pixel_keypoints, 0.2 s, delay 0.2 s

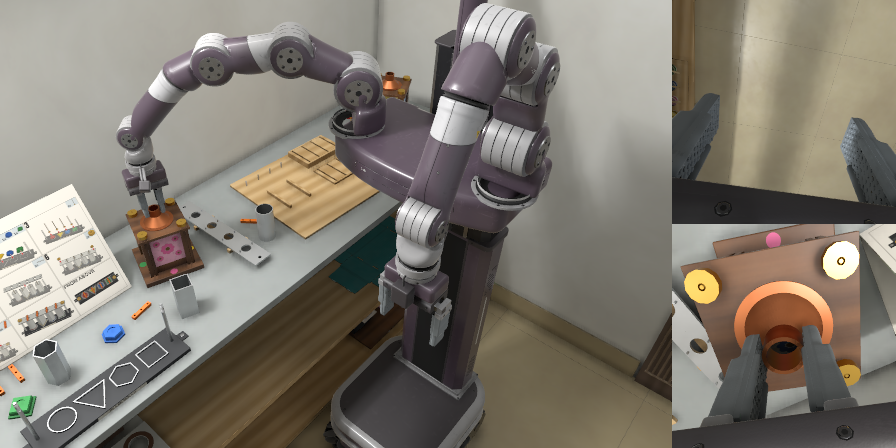R -464 -39 1474, 1 76 65, -87 32 -37, 29. L 130 166 999, 1 76 65, 75 42 -51, 94. Base. Camera 1108, -1 -76 -65

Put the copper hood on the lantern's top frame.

R308417499331469501305481497 L579569500601668500548618500 B500500500
